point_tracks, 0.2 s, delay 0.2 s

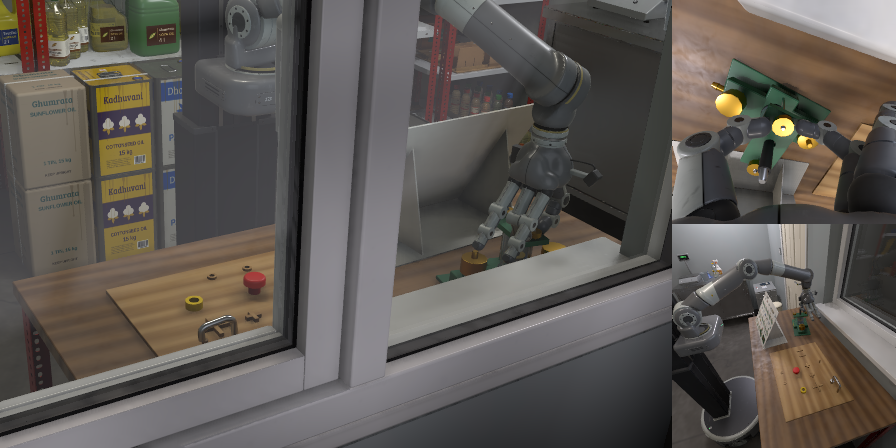R 349 20 1622, -5 90 42, -69 27 -67, 29, tips 0 -28 157, 30 122 159, 0 25 160, -30 124 158. Base. Camera 1641, 6 -90 -43
0: (542.5, 171.2, 1.571)
1: (539.9, 230.2, 1.639)
2: (524.5, 238.0, 1.606)
3: (0.000, -0.028, 0.157)
4: (0.030, 0.122, 0.159)
5: (0.000, 0.025, 0.160)
6: (-0.030, 0.124, 0.158)
base: (0.000, 0.000, 0.000)

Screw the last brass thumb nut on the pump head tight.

0: (542.6, 171.3, 1.572)
1: (536.8, 231.8, 1.633)
2: (527.8, 236.5, 1.613)
3: (0.000, -0.025, 0.158)
4: (0.030, 0.125, 0.157)
5: (0.000, 0.021, 0.159)
6: (-0.030, 0.125, 0.156)
